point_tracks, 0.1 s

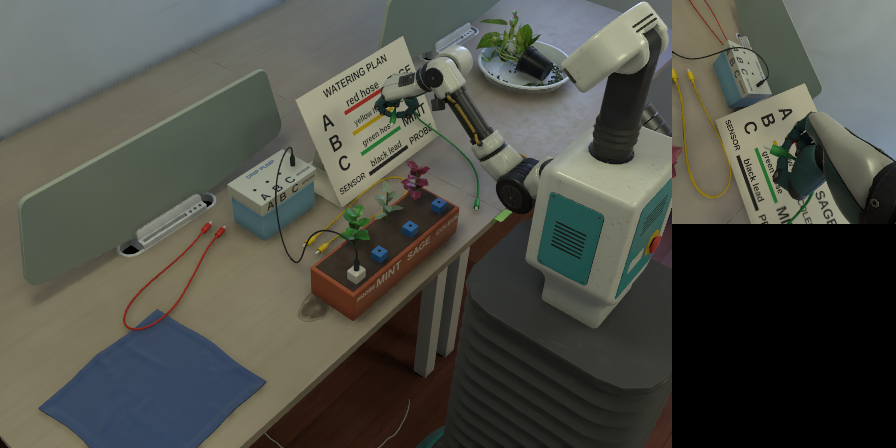R 137 -261 1852, -9 51 86, -98 -18 1, 2, tips 18 33 106, 18 56 109, 7 45 62, -10 43 56, -22 42 51. Base. Camera 1296, 0 -74 -68
0: (399.5, 82.2, 1.750)
1: (396.2, 116.1, 1.852)
2: (387.1, 114.4, 1.853)
3: (0.018, 0.033, 0.106)
4: (0.018, 0.056, 0.109)
5: (0.007, 0.045, 0.062)
6: (-0.010, 0.043, 0.056)
7: (-0.022, 0.042, 0.051)
base: (0.000, 0.000, 0.000)

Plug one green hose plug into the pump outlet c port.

0: (388.8, 75.8, 1.731)
1: (385.8, 106.4, 1.840)
2: (377.6, 104.8, 1.840)
3: (0.019, 0.045, 0.099)
4: (0.022, 0.040, 0.099)
5: (0.007, 0.044, 0.063)
7: (-0.021, 0.041, 0.052)
